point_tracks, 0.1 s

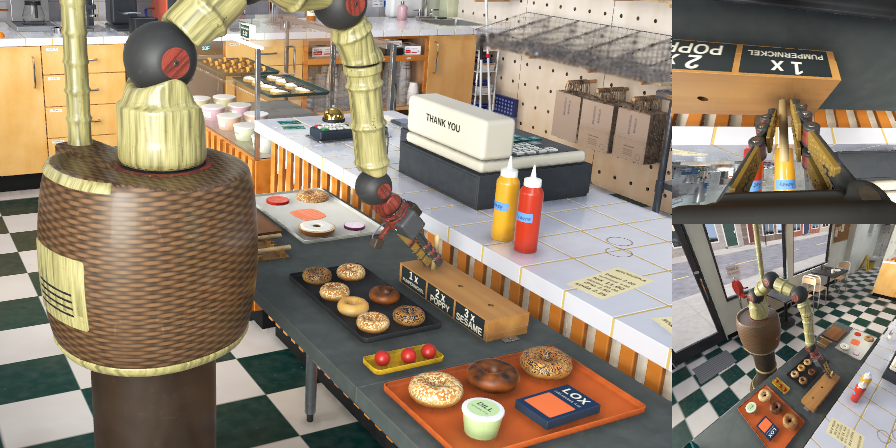R 231 79 2108, 53 58 61, -57 -28 77, 20. Base. Camera 1674, 4 -94 -33
0: (407.0, 226.8, 2.034)
1: (436.7, 258.4, 2.093)
2: (425.7, 253.2, 2.124)
base: (0.000, 0.000, 0.000)

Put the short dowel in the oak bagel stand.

0: (407.0, 225.9, 2.033)
1: (437.5, 258.0, 2.089)
2: (424.9, 252.0, 2.125)
